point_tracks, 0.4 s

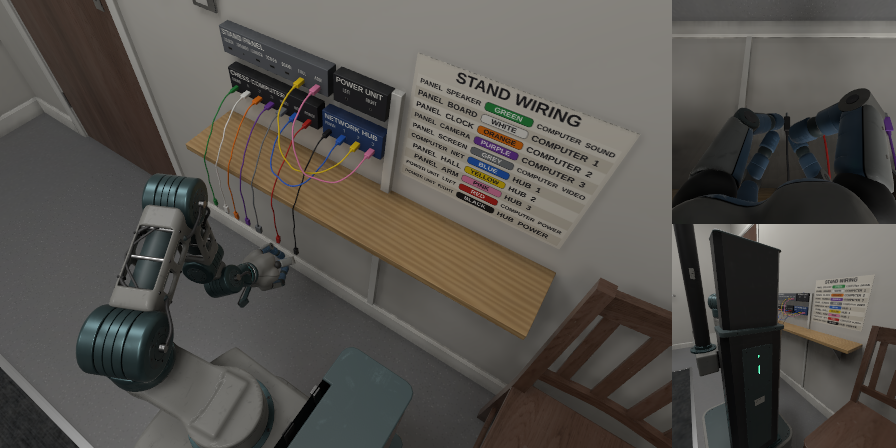R -154 115 1293, 42 -8 90, -30 -95 6, 16, tips 0 -13 157, 21 0 125, 0 22 158, -22 0 158. Base. Camera 1693, 0 -61 -80
0: (257.5, 270.0, 1.184)
1: (283.5, 268.8, 1.292)
2: (279.7, 256.8, 1.294)
3: (0.000, -0.013, 0.157)
4: (0.021, 0.000, 0.125)
5: (0.000, 0.022, 0.158)
6: (-0.022, 0.000, 0.158)
base: (0.000, 0.000, 0.000)

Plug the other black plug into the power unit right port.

0: (263.3, 259.5, 1.202)
1: (287.9, 261.8, 1.309)
2: (284.8, 249.8, 1.313)
5: (0.000, 0.022, 0.159)
